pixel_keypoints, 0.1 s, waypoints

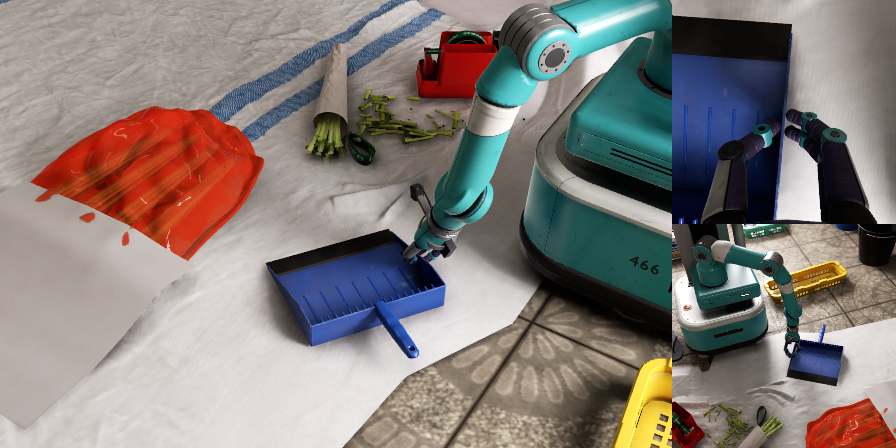R 145 57 1653, -23 45 86, 86 -32 39, 3, tips 0 -10 121, 10 9 123, -10 7 122. Camera 1151, 1 -76 -65

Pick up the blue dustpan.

R604488491570542489594529495t500483501i500517500m500518501
